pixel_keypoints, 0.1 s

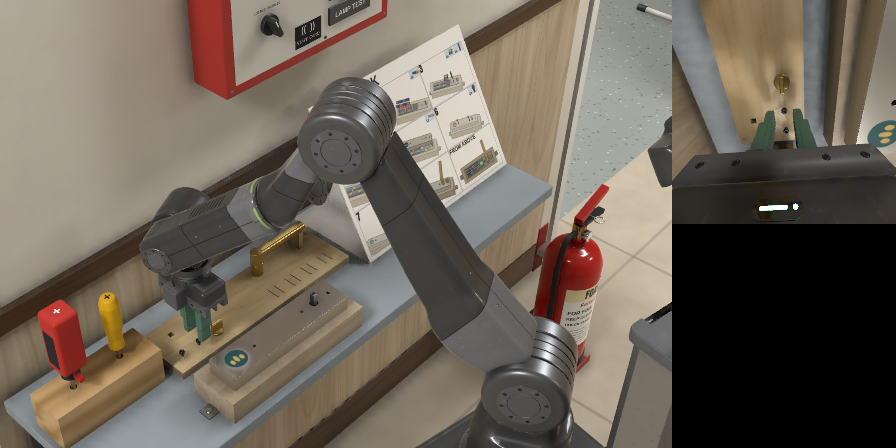R -223 168 1625, 0 78 63, 73 43 -53, 23. Base. Camera 1204, 1 -78 -63

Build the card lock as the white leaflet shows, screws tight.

R355572500352646500370665500 B500500500
